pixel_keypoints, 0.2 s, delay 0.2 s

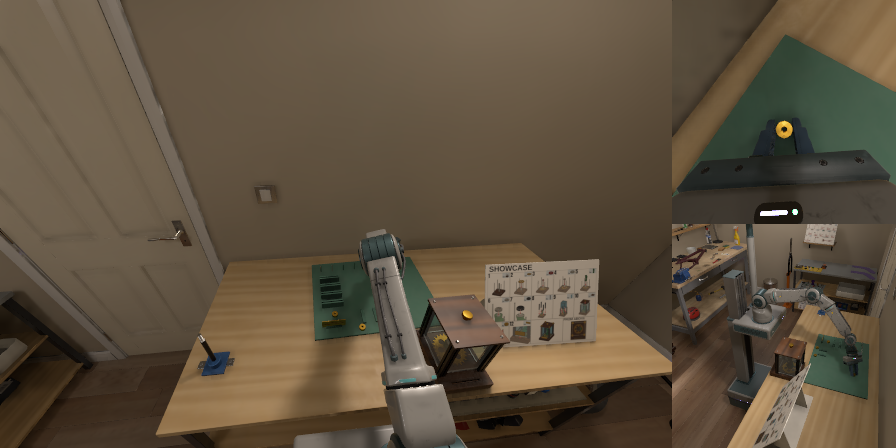R 259 209 1082, 35 52 78, 70 41 -59, 23. Base. Camera 810, 0 -83 -55

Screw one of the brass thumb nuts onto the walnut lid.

R557568420563585410566591411 B500500500
